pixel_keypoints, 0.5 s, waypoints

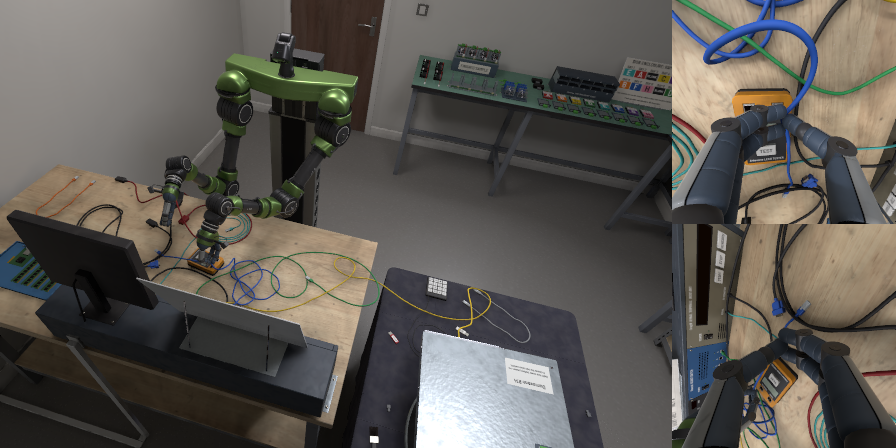R -664 -6 1510, -24 96 11, -26 -18 95, 0, tips 0 -4 143, 12 3 145, -12 2 146. L -481 140 1477, -14 78 61, -45 50 -74, 0, tips 0 7 144, 12 -6 144, -12 -5 143. Base. Camera 2107, 8 -70 -70

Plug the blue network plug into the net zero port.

R343471517338517521339514521t500497501i500501500m500502501 L372518500t500488494i500511494m500510495 B500500500
